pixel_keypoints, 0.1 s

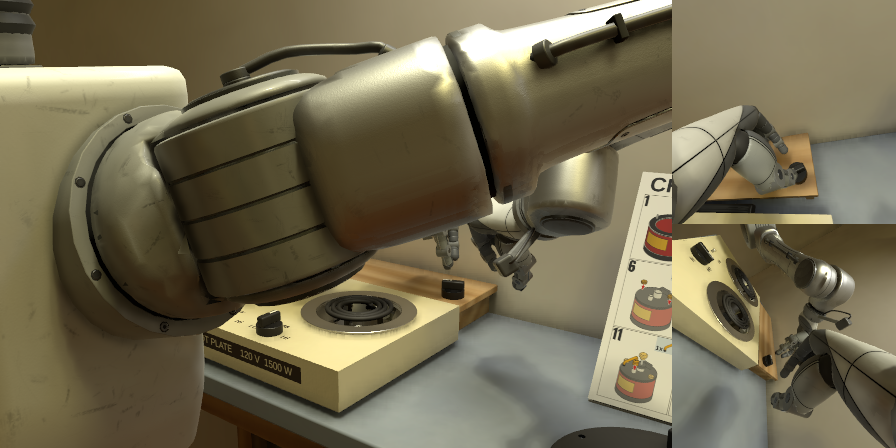R 215 60 856, 28 67 68, -51 -50 70, 14, tips 15 29 134, 16 72 135, 6 47 80, -11 44 71. L 178 48 1047, 26 96 14, -35 23 -91, 14, tips 15 -29 134, 16 -72 136, 7 -47 80, -10 -43 72. Base. Camera 412, -2 -97 -23

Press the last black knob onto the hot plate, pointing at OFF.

R656472500676579502660559498t500500500i500500500m500500500r500500499 L596447502611562500616551504t500501500i500500500m500500500r500500500 B500500500
